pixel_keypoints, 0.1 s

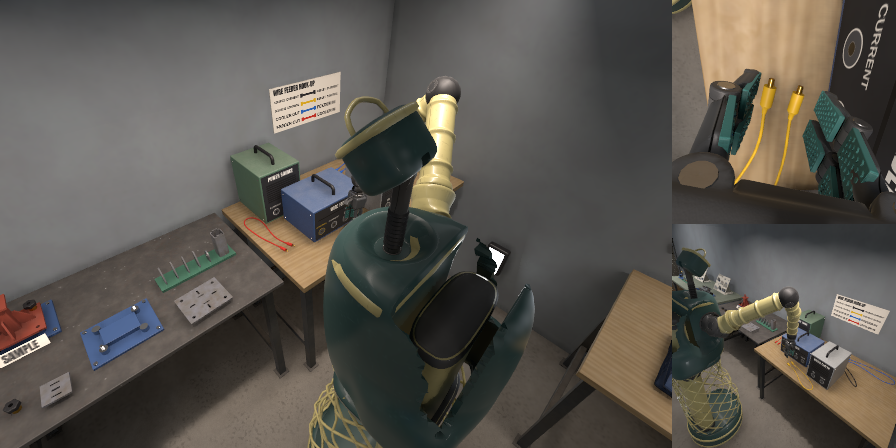R 81 -29 1601, -13 75 65, -47 -62 62, 52. Base. Camera 1124, 1 -77 -64

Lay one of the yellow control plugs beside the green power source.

R522459517521496512513483513
